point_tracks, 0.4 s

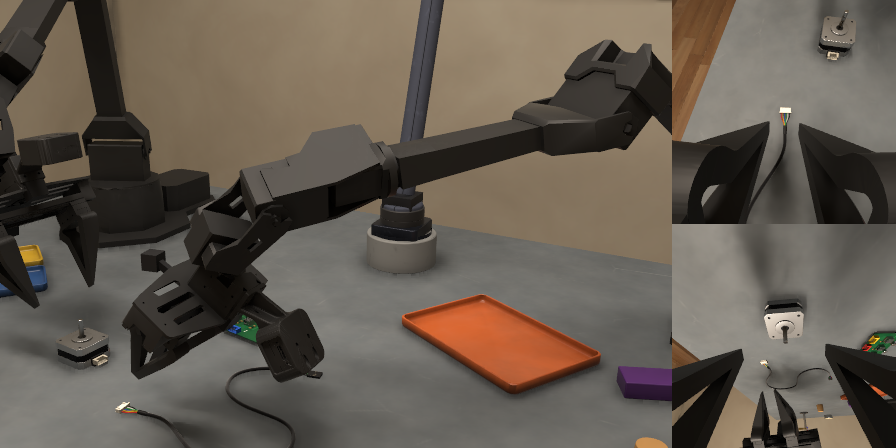R -290 65 789, 44 90 -3, 57 -26 78, 66. L -166 127 673, -54 72 44, 42 -22 88, 24. Camera 382, 0 -95 -31
0: (11.9, 182.7, 0.792)
1: (24.5, 297.7, 0.755)
2: (94.2, 271.5, 0.823)
10: (214.1, 271.6, 0.621)
11: (166.7, 354.3, 0.693)
12: (136.1, 373.0, 0.654)

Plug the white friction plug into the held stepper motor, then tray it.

0: (12.3, 187.6, 0.793)
1: (24.8, 302.6, 0.756)
2: (94.5, 276.1, 0.823)
10: (213.6, 279.1, 0.623)
11: (166.3, 360.3, 0.695)
12: (135.9, 379.5, 0.657)
